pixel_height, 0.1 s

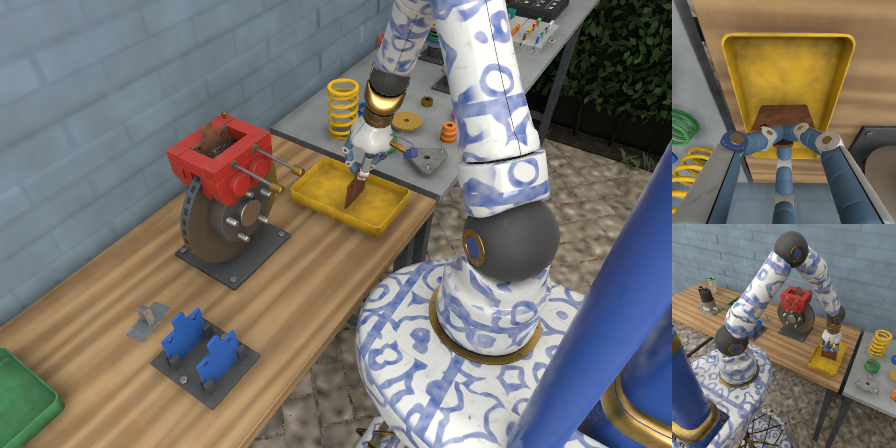R 43 684 857, -19 97 13, -88 -11 -46, 2, tips 0 -8 145, 6 2 145, -11 6 147. Base. Camera 780, -1 70 71, 100 2 0

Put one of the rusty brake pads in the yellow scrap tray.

R360172090500500500502t500498500i501500500m500500500 B500500500
